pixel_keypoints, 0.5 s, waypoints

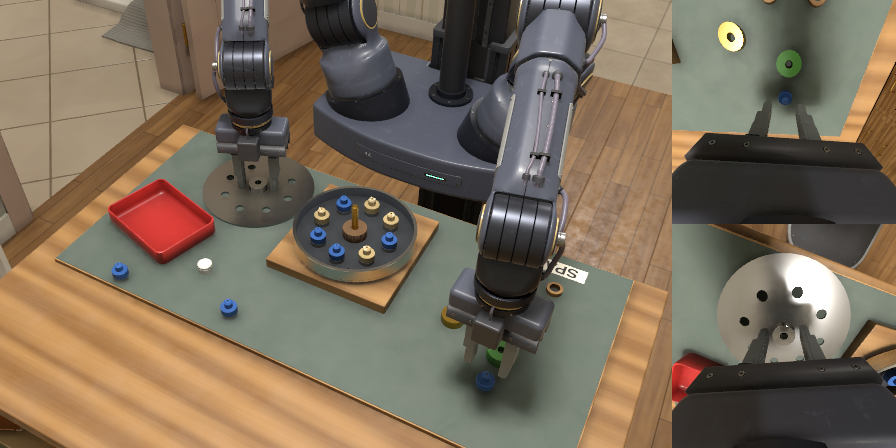R -132 -72 1234, 1 72 69, 99 7 -9, 44. L 190 169 914, 1 72 69, 86 35 -38, 35. Base. Camera 822, -1 -73 -69

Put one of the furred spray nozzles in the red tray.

R421315462409405465442409465 L664605500 B500500500
